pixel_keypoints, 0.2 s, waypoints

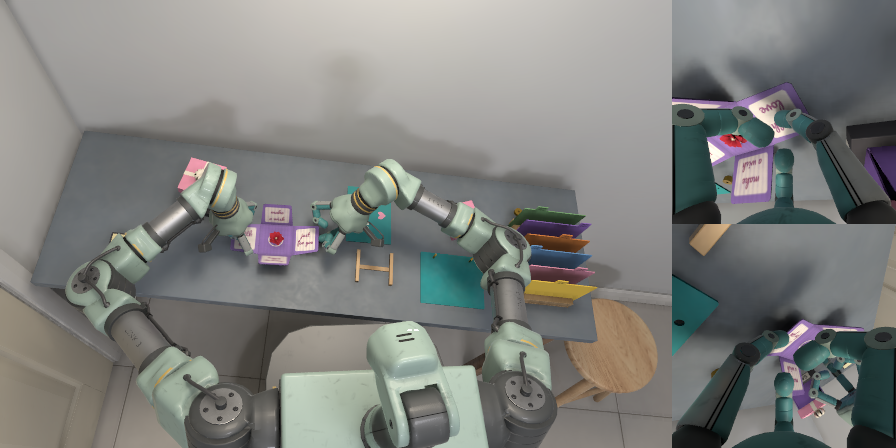R -32 31 1202, -58 50 65, -75 -1 -66, 11, tips 0 -2 148, 17 9 108, -17 10 108. L -225 30 1205, 4 43 90, -100 0 4, 11, tips 0 -3 145, 16 -10 108, -17 -9 108. Base. Camera 1929, 11 -43 -90

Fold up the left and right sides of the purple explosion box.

R516477496490517495481517498t500504498i500500500m500500500 L393485503396519503412519503t500514507i500500500m500500500 B500500500
